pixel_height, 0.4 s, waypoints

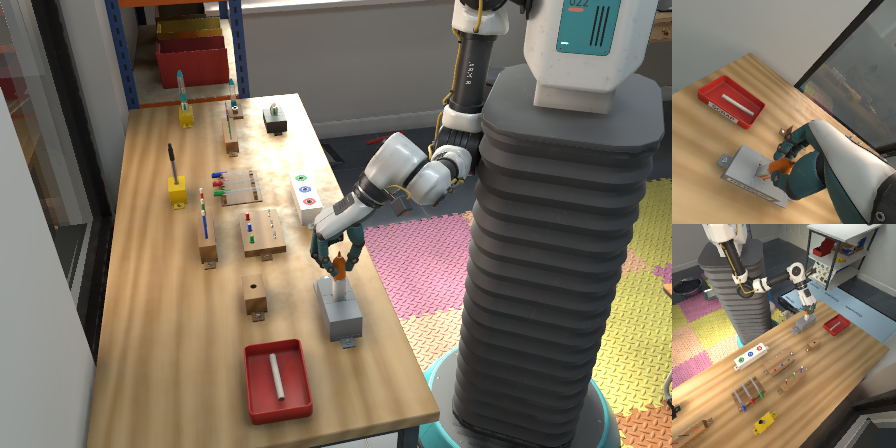R -2 679 849, 1 100 -1, -98 0 -17, 13, tips 16 30 124, 24 56 125, 5 59 126, -10 42 56, -22 42 51. Base. Camera 804, -1 57 82, 100 1 0

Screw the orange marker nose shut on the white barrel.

R337264125502598500501t500498500i500502500m500502500r500499500l500500500 B500500500
